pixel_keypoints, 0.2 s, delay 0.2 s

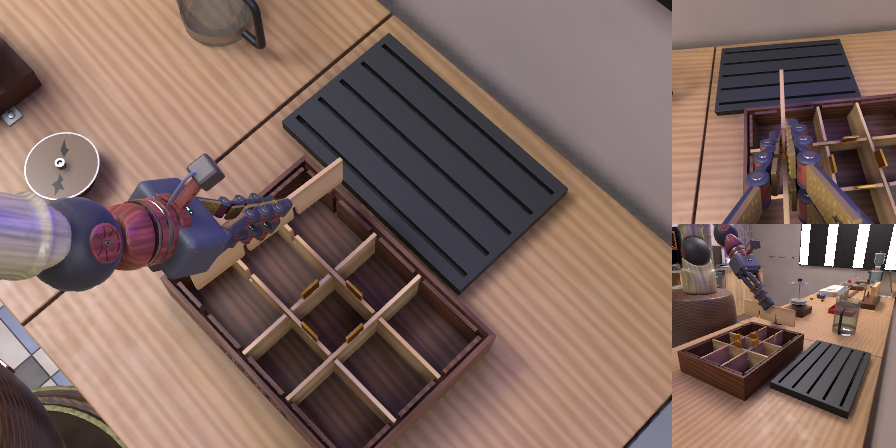R -77 -14 1062, 54 -11 83, 64 70 -32, 4. Base. Camera 1148, -3 -38 -92

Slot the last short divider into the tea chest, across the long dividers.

R359522517422487515433503517
